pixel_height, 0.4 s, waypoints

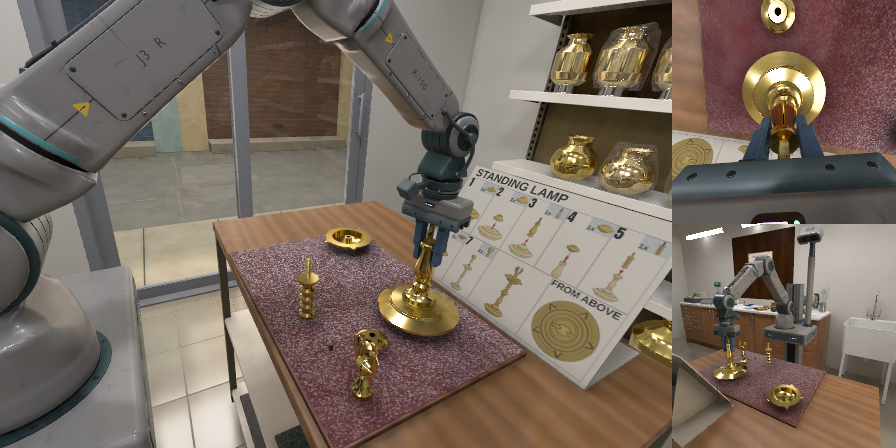R 188 295 555, 0 100 0, -68 0 73, 29. Camera 447, 2 40 92, 100 -6 0

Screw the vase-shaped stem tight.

R425256149500615500471
